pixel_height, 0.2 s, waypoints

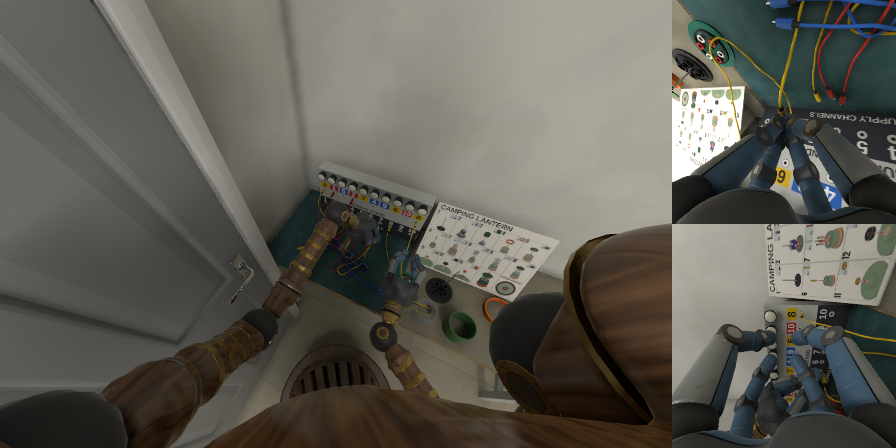R 262 732 369, 44 0 90, -64 70 31, 36, tips 0 -28 179, 27 0 179, 0 27 179, -28 0 178. L 167 818 516, 59 79 17, -81 59 1, 0, tips 0 10 181, 8 -3 183, -3 -8 183, -10 2 184. Base. Head -10 54. Camera 946, 0 81 58, 100 0 0

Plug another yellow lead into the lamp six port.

R397256209500501500500i500500500m500499500r500500500 L373235145485493492501t500462471i445503454m503556455r557498453 E500500
